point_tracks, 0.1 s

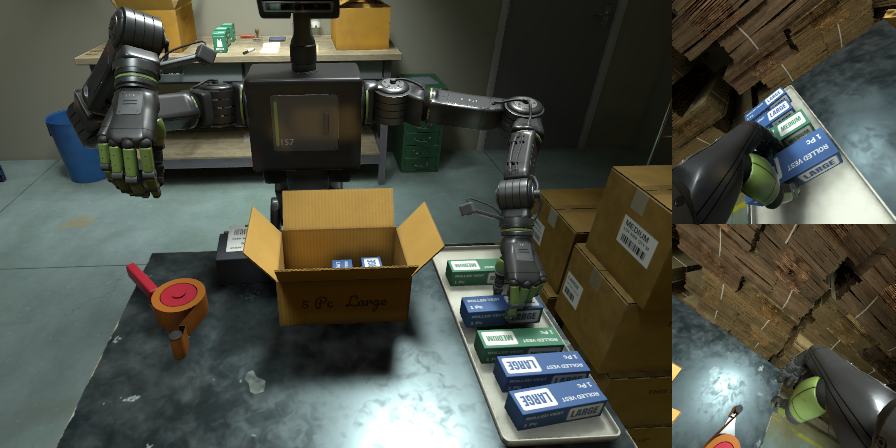R -276 -61 702, 0 85 53, 5 53 -85, 20, tips 15 30 125, 21 64 125, 4 64 126, -12 65 122, -27 67 109. L 334 163 923, -9 88 48, -6 -48 87, 27, tips 15 -17 124, 15 -74 125, 6 -44 71, -9 -40 63, -21 -39 57. Base. Camera 680, 0 -85 -53
0: (135.7, 105.2, 0.639)
1: (157.4, 177.0, 0.719)
2: (149.9, 188.8, 0.685)
3: (0.015, 0.030, 0.125)
4: (0.021, 0.064, 0.125)
5: (0.004, 0.064, 0.126)
6: (-0.012, 0.065, 0.122)
7: (-0.027, 0.067, 0.109)
10: (518.6, 254.0, 0.866)
11: (497.7, 297.3, 0.943)
12: (506.5, 312.1, 0.903)
13: (0.015, -0.017, 0.124)
14: (0.015, -0.074, 0.125)
15: (0.006, -0.044, 0.071)
16: (-0.009, -0.040, 0.063)
17: (-0.021, -0.039, 0.057)
base: (0.000, 0.000, 0.000)

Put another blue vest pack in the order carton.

0: (135.5, 105.2, 0.639)
1: (157.3, 176.9, 0.719)
2: (149.8, 188.8, 0.685)
3: (0.015, 0.029, 0.125)
4: (0.021, 0.065, 0.125)
5: (0.004, 0.064, 0.125)
10: (523.9, 235.4, 0.843)
11: (503.6, 283.3, 0.915)
12: (508.9, 293.3, 0.887)
13: (0.016, -0.024, 0.123)
14: (0.016, -0.067, 0.124)
15: (0.006, -0.044, 0.068)
16: (-0.009, -0.040, 0.060)
17: (-0.021, -0.039, 0.055)
